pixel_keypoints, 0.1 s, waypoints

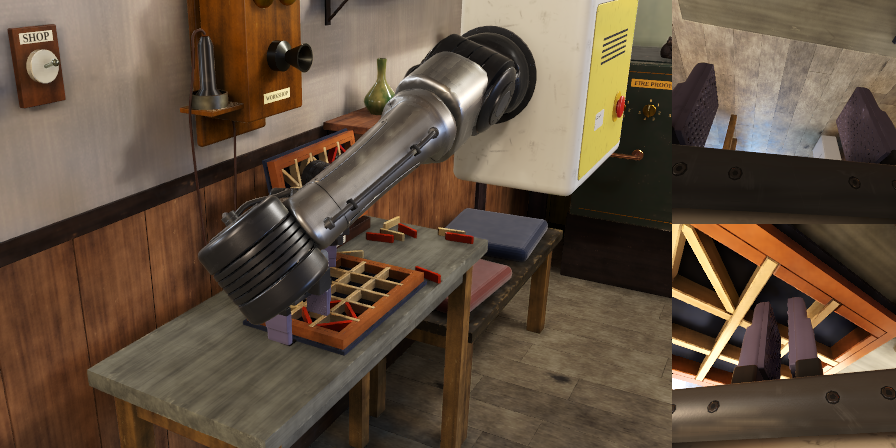R -22 75 1536, 0 94 35, -22 -34 91, 11. L -55 146 1121, 2 93 36, 52 -31 80, 94. Camera 668, -1 -94 -35

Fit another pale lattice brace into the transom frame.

R493464519496548519492540518 L461532500483618500442664500
